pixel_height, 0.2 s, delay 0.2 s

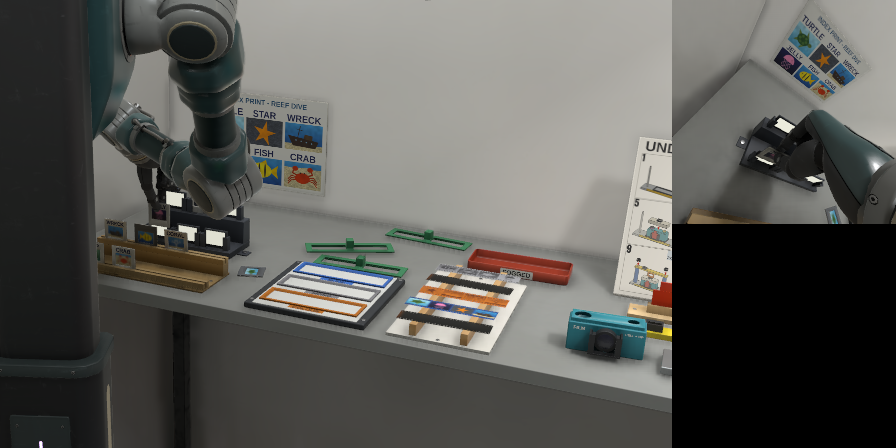R -323 565 1808, 5 99 9, 47 -11 87, 0, tips 16 38 124, 17 51 125, 6 45 62, -10 43 56, -22 42 51. Base. Camera 651, 1 31 95, 100 -4 0

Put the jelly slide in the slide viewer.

R159207076t502510496i501489496m500500500r500500500l500500500 B500500500
